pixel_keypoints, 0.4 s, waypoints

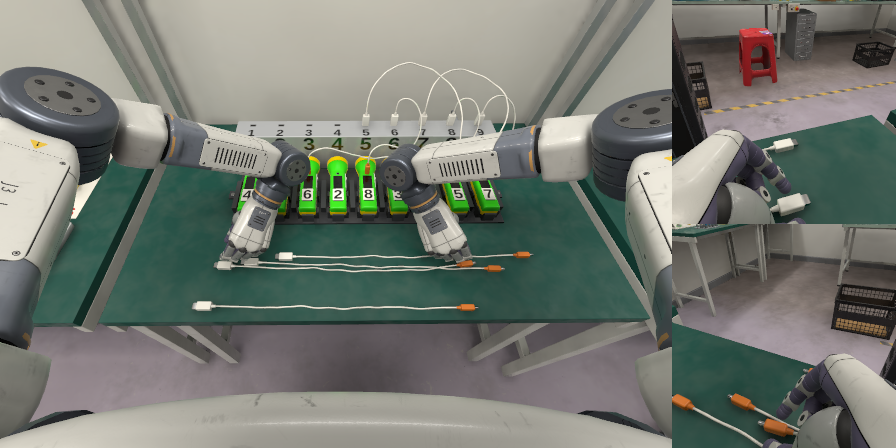R 269 48 640, 60 39 70, 14 81 -57, 10, tips 15 29 125, 15 65 125, 7 43 74, -10 40 66, -22 39 60. L -230 49 638, -62 43 66, 3 -82 57, 14, tips 15 -26 125, 15 -67 126, 6 -44 74, -10 -40 66, -21 -39 60. Base. Head 0 55. Camera 604, 0 -57 -82

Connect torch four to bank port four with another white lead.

R609515516624534516630556511t500500500i500500500m500500500r500500499l501500500 L413512515390538510388556516t501500500i500501500m500500499r500500500l500500500
